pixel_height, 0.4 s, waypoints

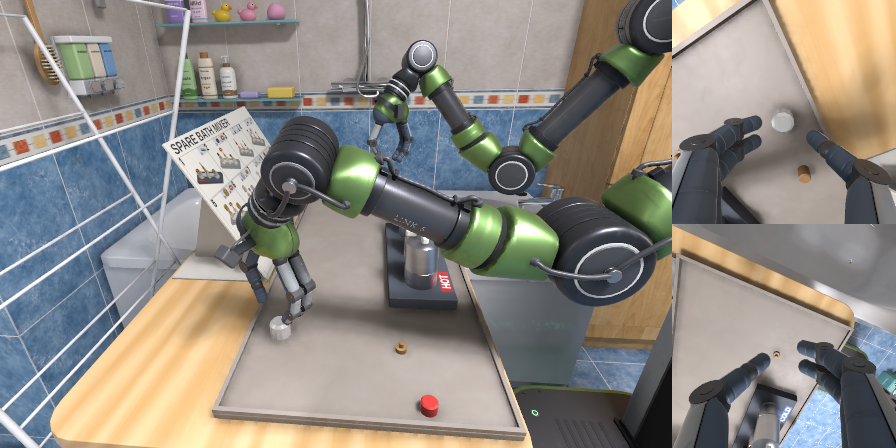R 130 262 949, 0 100 0, 93 0 37, 29, tips 0 -24 146, 12 23 147, -12 23 146. L -95 338 450, 0 100 0, -78 0 62, 48, tips 0 33 146, 12 -32 147, -12 -32 147. Base. Camera 406, -1 43 90, 100 3 0

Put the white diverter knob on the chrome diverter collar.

R388155144t500500500i500500500m500500500 L275304063500500501501t500501500i500500500m500500500 B500500500
